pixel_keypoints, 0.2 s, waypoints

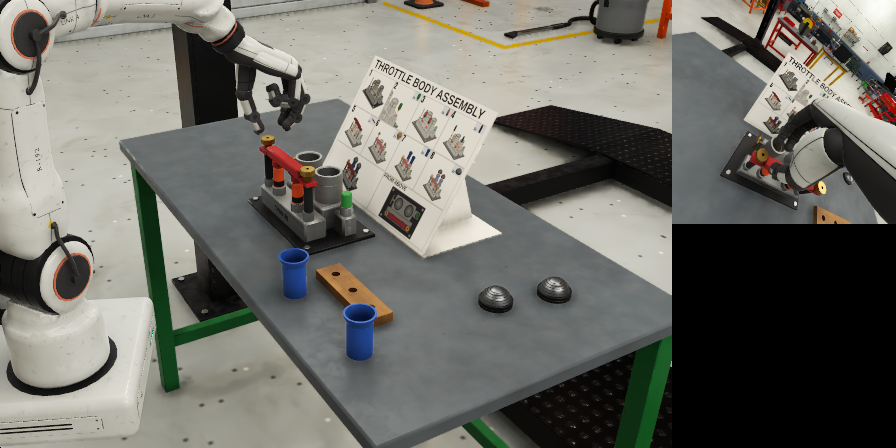R -127 -204 1558, 3 87 49, 89 -25 38, 34, tips 21 38 177, 34 94 178, 9 93 177, -14 58 89, -30 56 81. Base. Camera 764, 0 -88 -48

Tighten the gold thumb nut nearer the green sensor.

R441258473434351474456343474t500501500i500501500m500500500r500500503l500500502 B500500500
